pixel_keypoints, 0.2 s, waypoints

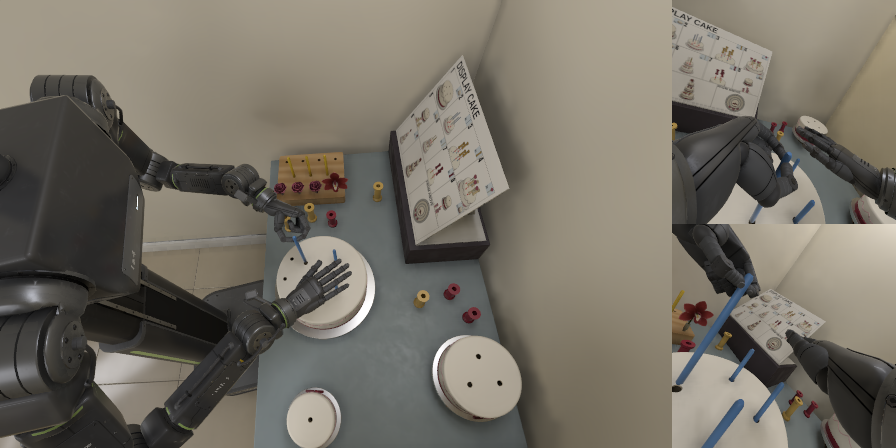R -34 149 794, 41 3 91, 68 -67 -29, 24, tips 47 87 62, 22 121 81, 4 126 89, -15 122 82, -33 103 71. L -93 45 776, 23 97 0, -97 23 -5, 0, tips 14 -29 90, 16 -46 92, 6 -37 53, -8 -34 48, -17 -32 45. Base. Camera 953, -7 -46 -89

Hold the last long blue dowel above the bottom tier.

R459601500478599501492579499t500500500i500500500m500503496r500500500l500500500 L450458517457531515465528515t500495498i501506497m500500500r500500500l500499500 B500500500
